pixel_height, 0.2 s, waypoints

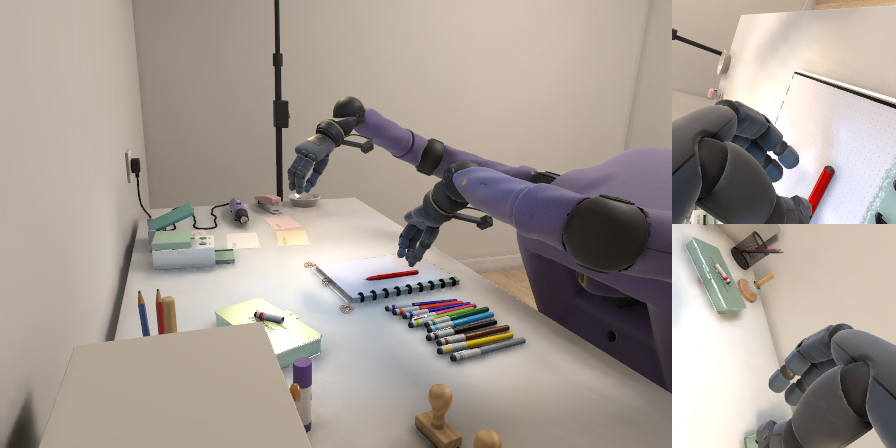R -67 208 1026, -37 93 -2, -47 -21 -86, 25, tips 17 20 105, 26 60 107, 7 60 107. L 153 327 927, -39 92 -9, 19 -1 -98, 24, tips 17 -20 105, 26 -60 106, 7 -60 106. Camera 379, 0 27 96, 100 -2 0

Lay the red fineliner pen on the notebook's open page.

R302185171500500500499t500500500i500500500m500500499 L412239089500500500501t500500500i500499500m500500500
